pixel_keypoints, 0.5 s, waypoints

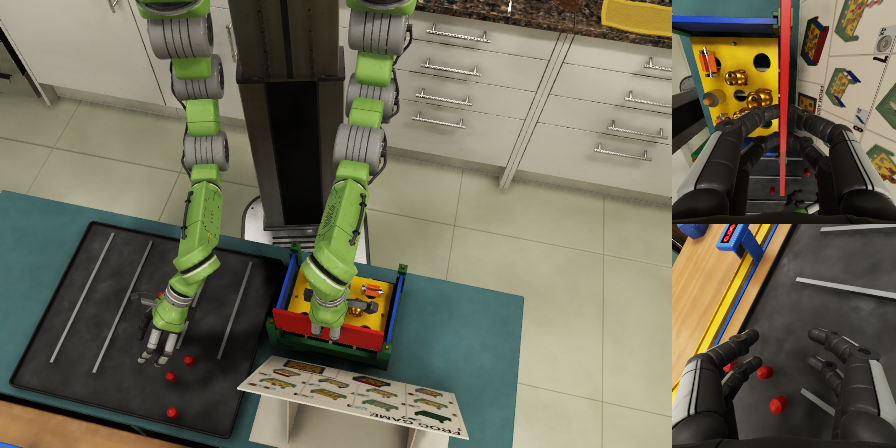R -413 276 1345, -50 78 37, -27 -55 79, 54, tips 18 -35 146, 18 35 147, -18 35 147, -18 -35 147. L -11 201 1231, 0 50 87, -24 84 -49, 1, tips 19 8 146, 18 -9 145, -18 -9 146, -18 8 146. Base. Camera 1363, 0 -51 -86

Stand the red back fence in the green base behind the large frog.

R324656452304722478331687480t500500500i500500500m500500500r500500500 L493611500492651501495641499t500471481i500541468m500543467r500457466 B500500500
